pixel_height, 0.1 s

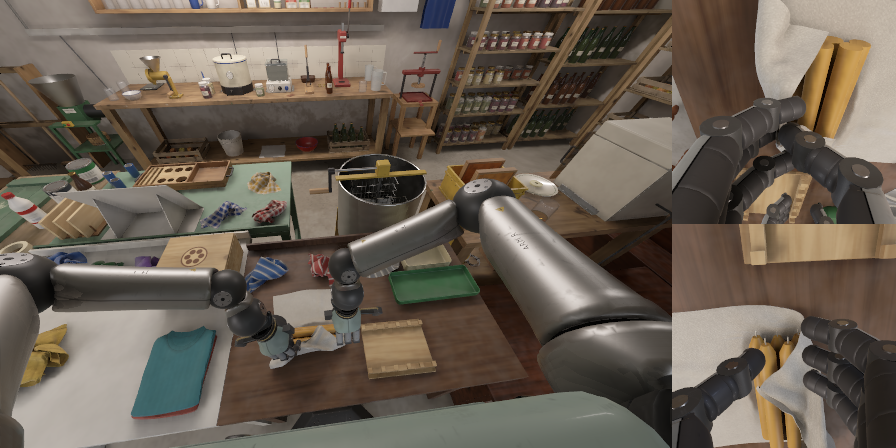R 29 713 239, 1 100 0, 12 0 -99, 27, tips 0 -23 145, 23 21 147, 0 21 147, -23 21 147. L -130 702 187, 24 97 2, -11 1 99, 0, tips 0 5 145, 23 5 144, 0 -10 150, -23 5 144. Base. Camera 817, 0 73 69, 100 0 0

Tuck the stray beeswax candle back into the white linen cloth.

R345326105499500500499t500500500i500500500m500500500r500500500 L291343115498500501500t500488494i500500500m500516493r500500500 B500500500
